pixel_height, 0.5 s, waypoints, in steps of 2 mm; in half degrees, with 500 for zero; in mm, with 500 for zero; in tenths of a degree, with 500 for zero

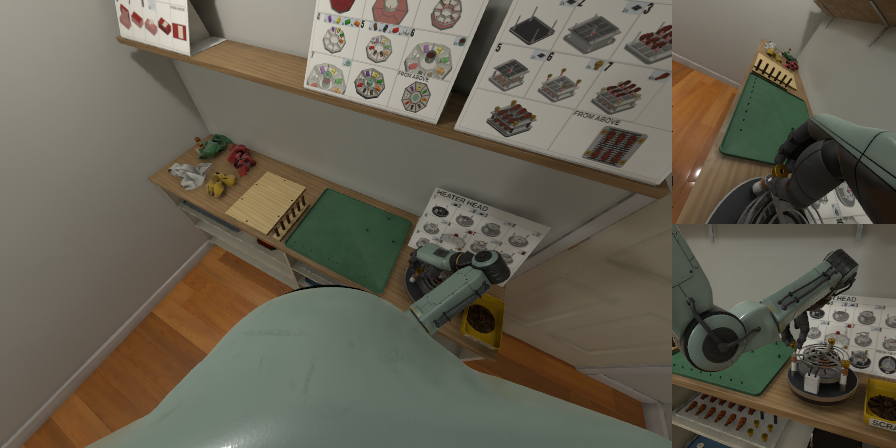R 307 773 320, 0 100 1, -62 -1 78, 17, tips 20 38 148, 31 75 150, 8 74 149, -14 51 67. Base. Camera 1807, 0 83 56, 100 0 0

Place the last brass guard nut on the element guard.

R419270514499499500485t501512496i499494498m500495497r500500500 B500500500
